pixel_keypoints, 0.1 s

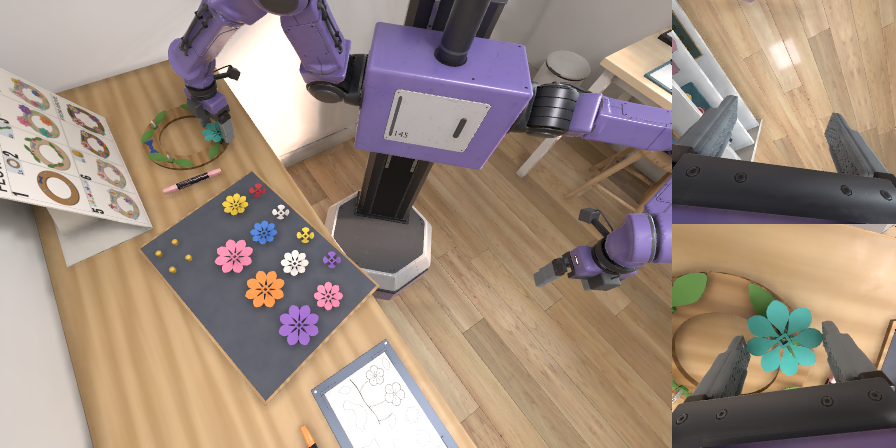R -322 -257 898, -6 48 88, 81 54 -24, 78. L 487 121 708, -5 48 88, 100 8 2, 94. Base. Camera 739, 6 -48 -88

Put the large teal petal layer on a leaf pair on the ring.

R367308507368350505392373507 L768551499 B500500500
